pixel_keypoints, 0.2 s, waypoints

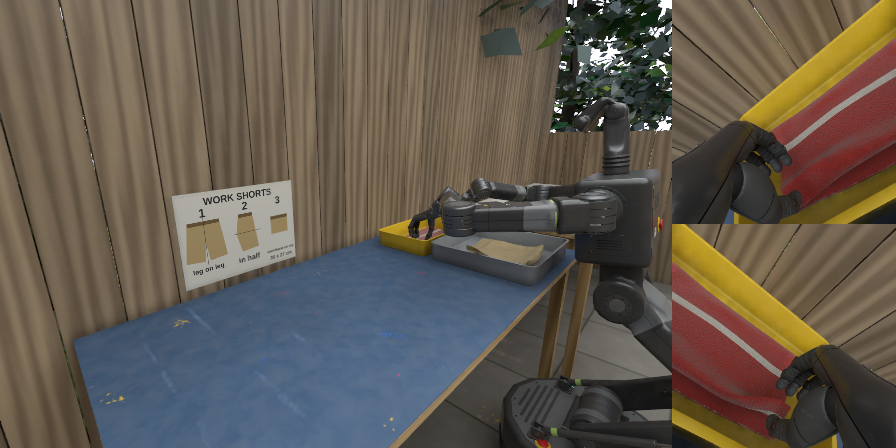R 540 5 1571, -4 94 33, -67 -27 69, 30, tips 15 24 124, 21 69 126, 4 70 126, -13 70 122, -28 72 109. L 366 53 1418, -4 94 33, 68 27 -68, 31, tips 15 -24 124, 21 -69 125, 4 -69 125, -13 -70 121, -28 -72 109. Base. Camera 491, -3 -97 -26

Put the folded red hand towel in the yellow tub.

R616461499616500502609497496t500499500i500501499m500500500r500500500l500500500 L588475499588517502580513496t500500500i500499500m500499500r500500500l500500500 B500500500
